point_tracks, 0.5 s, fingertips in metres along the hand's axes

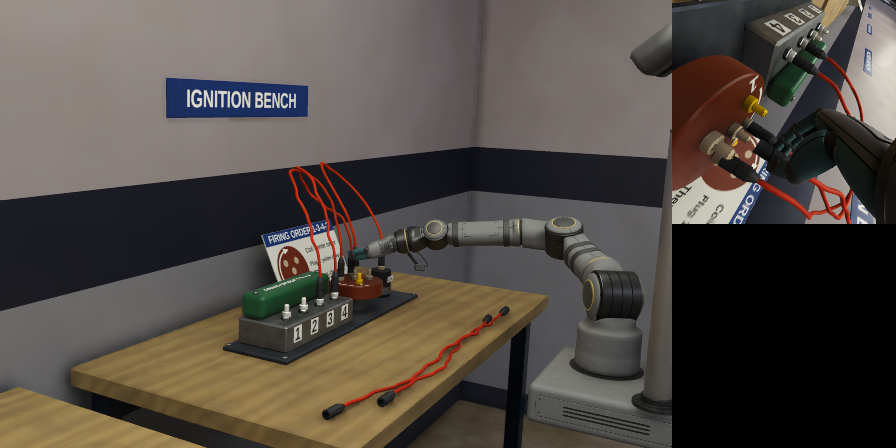R 53 82 1982, -69 17 71, -70 9 -70, 12, tips 12 25 104, 17 49 106, 4 49 105. Base. Camera 556, 3 -99 -16
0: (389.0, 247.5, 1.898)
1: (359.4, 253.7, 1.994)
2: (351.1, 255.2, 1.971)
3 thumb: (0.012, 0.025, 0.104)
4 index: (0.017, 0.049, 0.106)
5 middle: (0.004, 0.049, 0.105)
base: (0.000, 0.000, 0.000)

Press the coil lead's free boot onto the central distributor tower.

0: (388.3, 254.1, 1.901)
1: (357.3, 260.2, 1.993)
2: (352.1, 261.1, 1.979)
3 thumb: (0.015, 0.045, 0.097)
4 index: (0.017, 0.035, 0.100)
5 middle: (0.004, 0.042, 0.102)
